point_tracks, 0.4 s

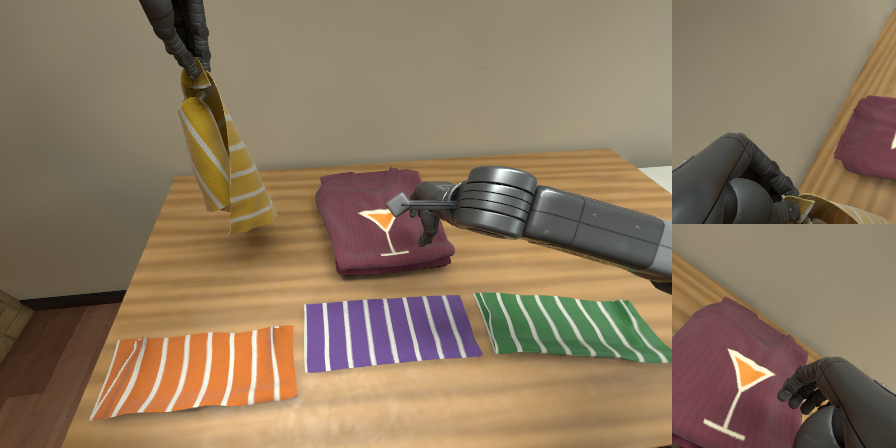R 162 4 531, -1 58 82, -1 -82 58, 52, tips 15 13 124, 21 80 126, 4 80 125, -12 81 122, -28 83 109. L -187 -216 368, 3 58 81, -43 74 -52, 0, tips 14 -37 126, 21 -51 126, 1 -50 127, -12 -47 122, -28 -49 109. Base. Head 0 46. Camera 1373, 1 -66 -75
0: (438.2, 181.4, 0.432)
1: (422.1, 240.7, 0.510)
2: (415.2, 210.2, 0.551)
3: (0.015, 0.013, 0.124)
4: (0.021, 0.080, 0.126)
5: (0.004, 0.080, 0.125)
6: (-0.012, 0.081, 0.122)
7: (-0.028, 0.083, 0.109)
10: (141.9, -67.2, 0.270)
11: (190.6, 65.1, 0.363)
12: (201.0, 58.6, 0.373)
13: (0.014, -0.037, 0.126)
14: (0.021, -0.051, 0.126)
15: (0.001, -0.050, 0.127)
16: (-0.012, -0.047, 0.122)
17: (-0.028, -0.049, 0.109)
base: (0.000, 0.000, 0.000)
head: (0.000, 0.799)

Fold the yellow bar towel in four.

0: (438.2, 181.3, 0.432)
1: (422.1, 240.7, 0.510)
2: (415.2, 210.1, 0.551)
5: (0.004, 0.081, 0.125)
7: (-0.028, 0.082, 0.109)
10: (156.0, -114.9, 0.247)
11: (205.3, 38.6, 0.341)
12: (212.6, 31.5, 0.352)
13: (0.019, -0.072, 0.110)
14: (0.019, -0.034, 0.118)
15: (0.005, -0.039, 0.121)
17: (-0.027, -0.049, 0.109)
